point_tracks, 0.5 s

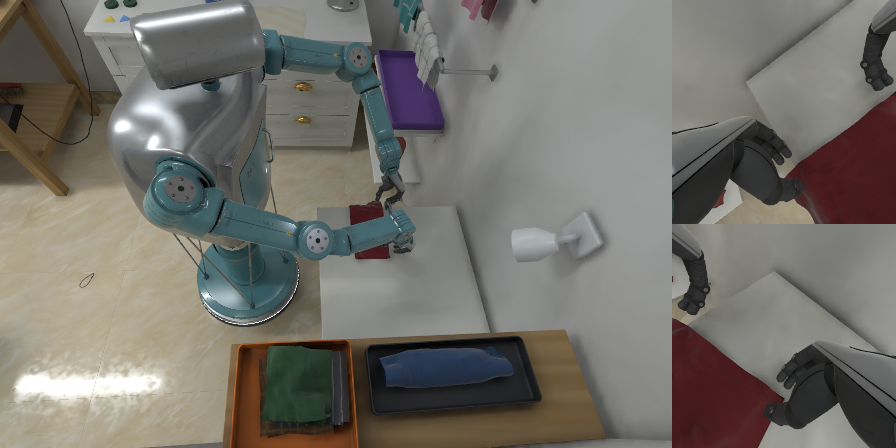R 184 77 1172, -45 35 82, 90 18 41, 33, tips 15 23 124, 21 70 125, 4 70 125. L 174 -88 1269, -44 59 68, -89 -18 -42, 32, tips 15 -23 124, 21 -71 125, 4 -71 125. Base. Camera 1079, 8 -51 -86
0: (412.3, 234.3, 1.073)
1: (383.3, 244.7, 1.161)
2: (396.3, 247.0, 1.183)
3: (0.015, 0.023, 0.124)
4: (0.021, 0.070, 0.125)
5: (0.004, 0.070, 0.125)
10: (401.6, 176.4, 1.188)
11: (376.8, 197.3, 1.258)
12: (388.8, 200.3, 1.280)
13: (0.015, -0.023, 0.124)
14: (0.021, -0.071, 0.125)
15: (0.004, -0.071, 0.125)
base: (0.000, 0.000, 0.000)

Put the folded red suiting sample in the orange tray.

0: (409.3, 228.9, 1.041)
1: (386.2, 241.6, 1.143)
2: (401.1, 242.5, 1.155)
3: (0.015, 0.022, 0.124)
4: (0.021, 0.071, 0.125)
5: (0.004, 0.071, 0.125)
10: (398.5, 169.8, 1.156)
11: (379.2, 193.7, 1.240)
12: (393.0, 195.0, 1.252)
base: (0.000, 0.000, 0.001)
